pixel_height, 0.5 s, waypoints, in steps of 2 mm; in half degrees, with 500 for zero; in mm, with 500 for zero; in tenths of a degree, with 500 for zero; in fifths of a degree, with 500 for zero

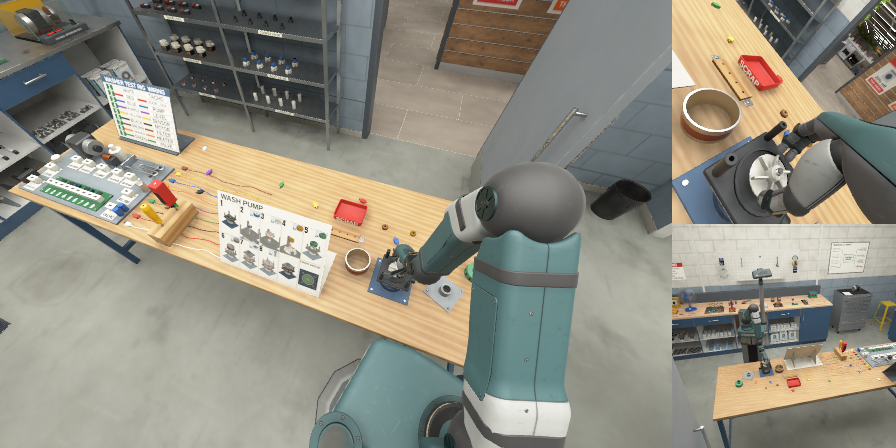R 211 791 358, -2 100 -5, 6 5 100, 50, tips 15 14 124, 24 79 125, 7 79 125. Base. Head 35 56. Camera 915, 0 83 56, 100 0 0

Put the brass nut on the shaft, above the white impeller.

R402256087500502500499t500501500i500500500m500499500 B500500500 E500500
